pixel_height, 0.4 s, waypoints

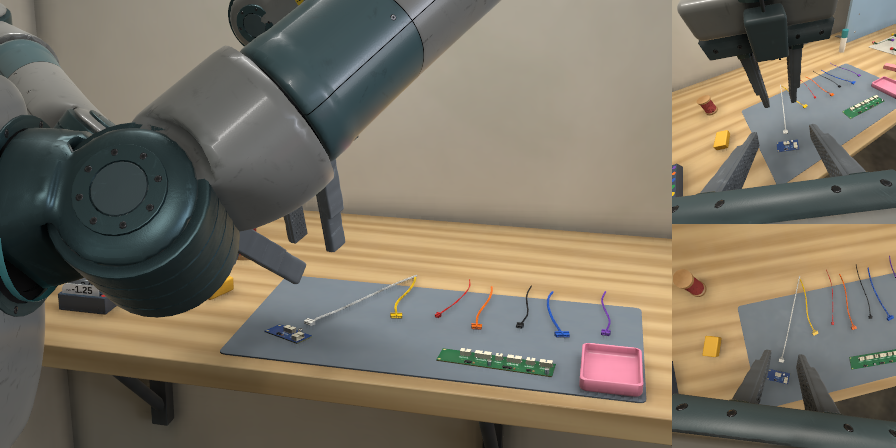R -23 350 1066, 15 97 21, 81 0 -59, 42. L -80 356 997, 53 58 63, 77 0 -64, 82. Camera 456, 0 30 95, 100 0 0

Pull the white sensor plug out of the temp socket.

R314230109500500500503 L259257102500500500503
